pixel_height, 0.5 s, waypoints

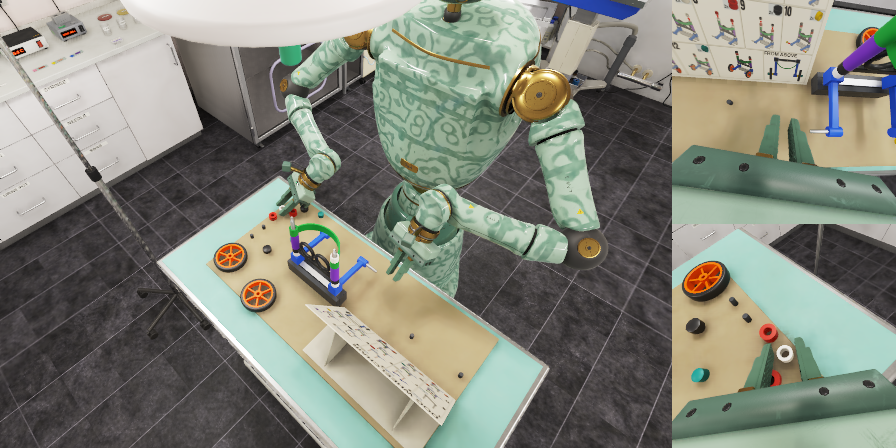R -192 935 809, -69 70 -20, -28 0 96, 30. L 125 829 500, -42 85 -32, -60 0 80, 14. Base. Camera 958, -2 78 62, 100 2 0

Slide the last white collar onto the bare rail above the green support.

R281207023500499500470 L394272129501499500500
